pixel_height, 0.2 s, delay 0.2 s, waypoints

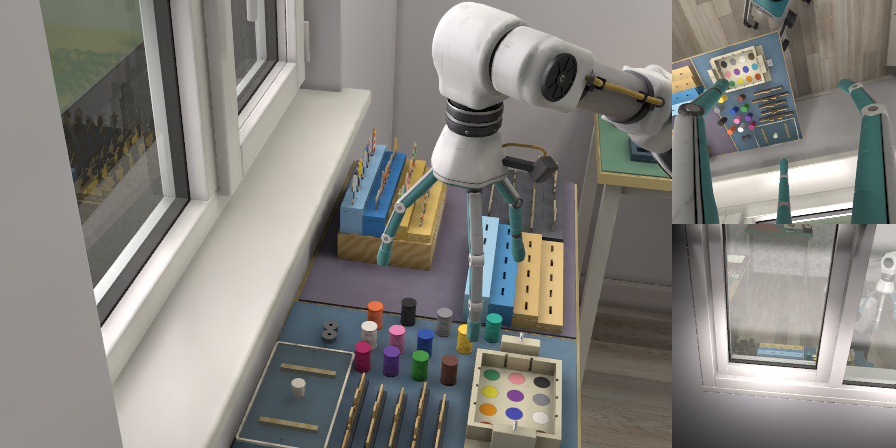R 145 615 833, 0 100 0, -84 0 -55, 175, tips 0 -96 200, 83 48 200, -83 48 200. Base. Camera 937, 0 54 84, 100 0 0

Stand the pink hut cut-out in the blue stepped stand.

R457279321500500500500 B540379581
